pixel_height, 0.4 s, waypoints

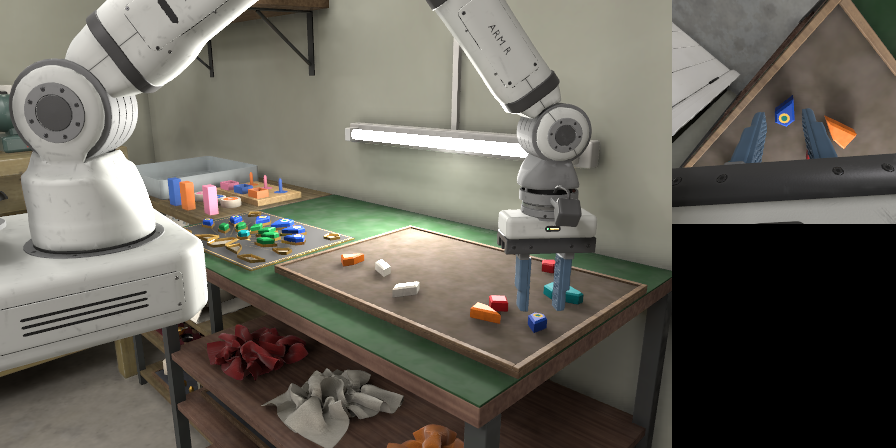R 265 304 682, 1 100 0, -100 1 3, 36. Base. Camera 355, -1 27 96, 100 3 0

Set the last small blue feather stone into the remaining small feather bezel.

R538314030500500501500 B500500500
